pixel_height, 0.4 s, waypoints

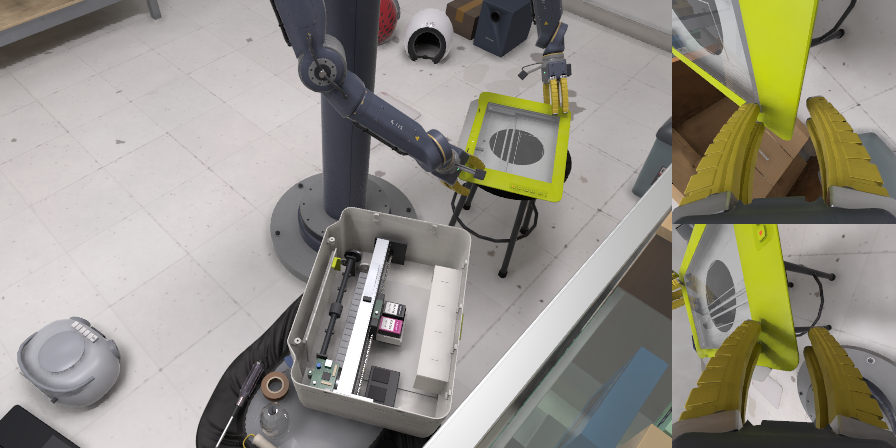R 376 1035 1027, 60 73 33, -49 66 -57, 57. L 696 1033 1312, 13 73 -67, 13 66 74, 57. Camera 1031, 0 77 64, 100 0 0

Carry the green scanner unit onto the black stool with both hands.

R467177001499500500499 L555110003500500500499
